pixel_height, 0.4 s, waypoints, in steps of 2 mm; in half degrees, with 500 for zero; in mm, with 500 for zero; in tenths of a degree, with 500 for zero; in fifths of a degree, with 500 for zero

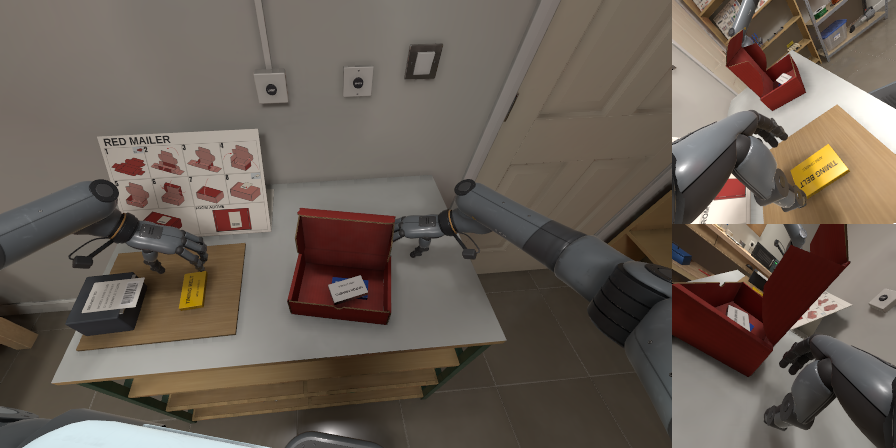R 176 660 468, -26 96 6, -94 -26 22, 62, tips 17 8 124, 27 86 125, 6 86 125, -16 86 121. L -372 607 380, 1 100 0, -98 1 -17, 76, tips 17 -1 124, 28 -94 125, 6 -93 124, -17 -94 121. Base. Head 9 50. Camera 1515, 0 76 64, 100 0 0

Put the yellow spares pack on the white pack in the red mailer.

R400248427500500500501t500500500i500500500m500500500r500500500 L189286421500500500498t500500501i500500500m500502500r500504500 B500500500 E500500
